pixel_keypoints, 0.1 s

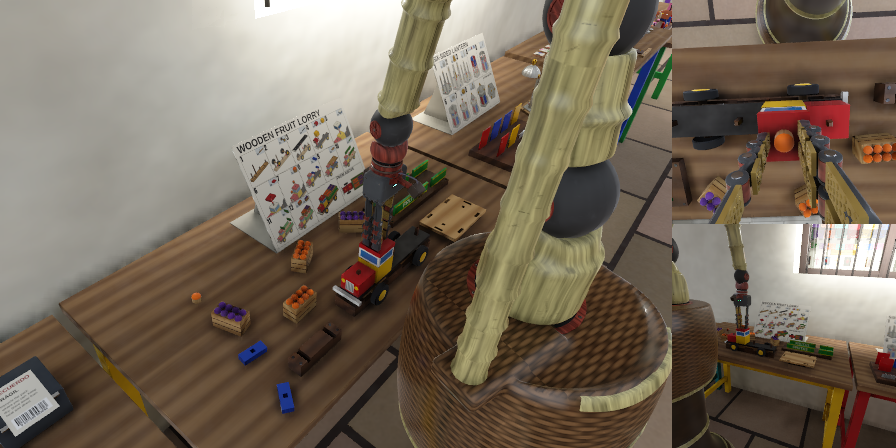R 97 26 1115, -4 78 62, -65 45 -61, 32. Base. Camera 871, 4 -78 -62

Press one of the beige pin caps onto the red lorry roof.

R547449498548504500534522496 B500500500
